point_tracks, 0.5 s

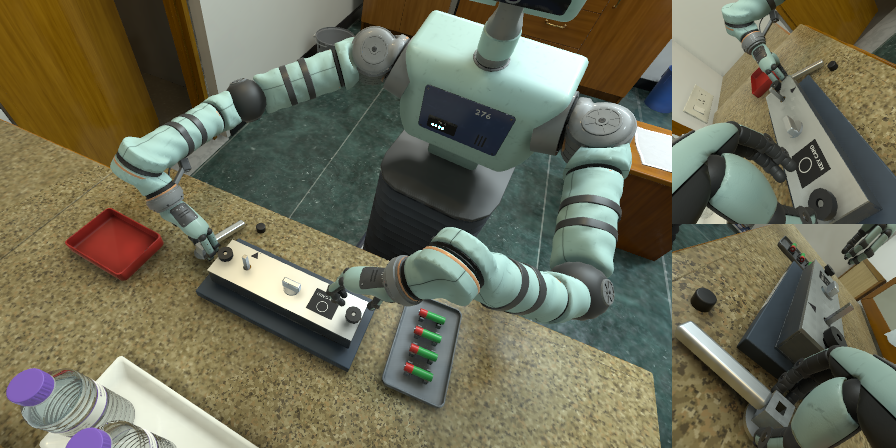R -273 48 727, -9 64 77, 79 52 -34, 28, tips 13 19 104, 20 61 105, 4 60 105. L 34 124 570, -8 61 79, 97 24 -9, 34, tips 13 -16 105, 20 -63 105, 5 -63 105. Base. Camera 646, 8 -61 -79
0: (188.9, 207.0, 0.635)
1: (194.3, 240.0, 0.735)
2: (209.9, 252.7, 0.719)
3: (0.013, 0.019, 0.104)
4: (0.020, 0.061, 0.105)
5: (0.004, 0.060, 0.105)
10: (367.2, 260.5, 0.476)
11: (372.4, 304.5, 0.568)
12: (339.9, 295.7, 0.573)
13: (0.013, -0.016, 0.105)
14: (0.020, -0.063, 0.105)
15: (0.005, -0.063, 0.105)
base: (0.000, 0.000, 0.000)

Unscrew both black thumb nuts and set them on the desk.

0: (186.1, 197.9, 0.616)
1: (191.9, 231.2, 0.718)
2: (207.0, 247.7, 0.697)
3: (0.013, 0.016, 0.104)
4: (0.020, 0.063, 0.105)
5: (0.005, 0.063, 0.105)
10: (366.9, 261.3, 0.476)
11: (370.2, 309.5, 0.563)
12: (341.0, 292.5, 0.577)
